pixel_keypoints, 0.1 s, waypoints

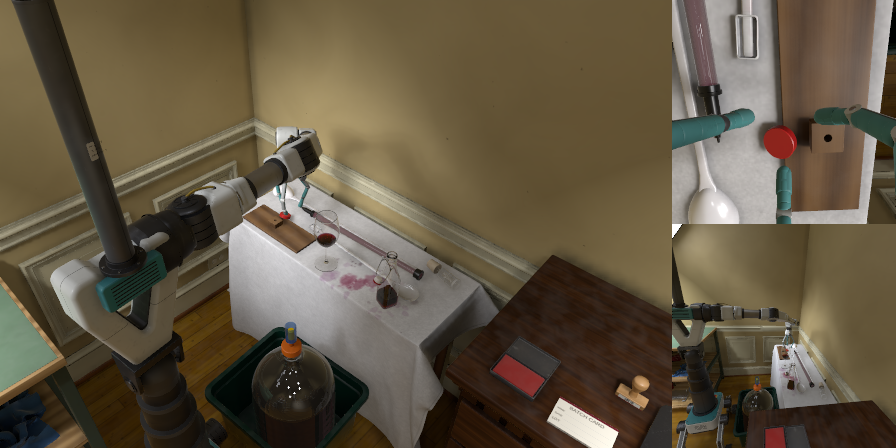R -174 -67 1977, -2 78 63, -97 15 -21, 64, tips 0 -38 200, 33 19 199, -33 19 199. Base. Camera 1992, 2 -77 -64

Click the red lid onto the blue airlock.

R452437505463474504444477505t500500500i500500500m500500500 B500500500
